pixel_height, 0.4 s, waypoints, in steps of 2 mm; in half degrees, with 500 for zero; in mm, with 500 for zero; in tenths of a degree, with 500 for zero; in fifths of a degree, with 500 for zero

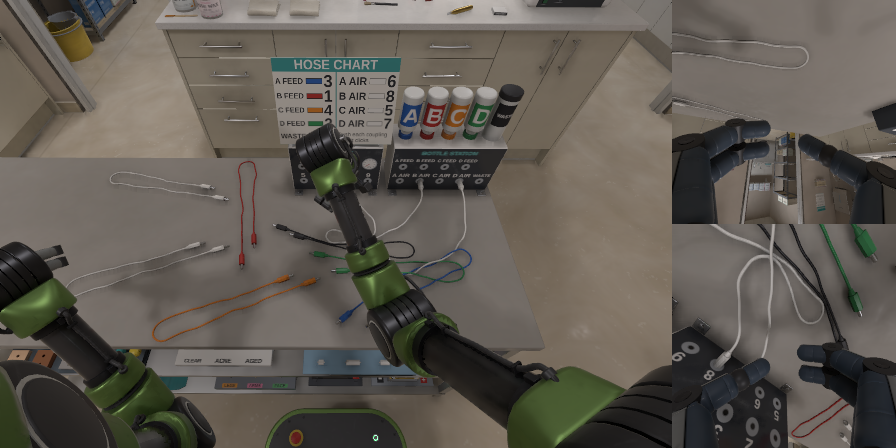R 4 625 521, -7 100 6, -63 0 -78, 26, tips 0 -22 129, 12 21 130, -12 21 130. L -582 557 305, -32 72 62, -91 -5 -41, 27, tips 0 22 129, 12 -21 131, -12 -21 131. Base. Head 0 54. Camera 1566, 0 81 58, 100 0 0

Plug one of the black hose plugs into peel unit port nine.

R289210463500468501501t500500500i500500500m500500500 L035261504500500500501t500500500i500499500m500499500 B500500500 E501500
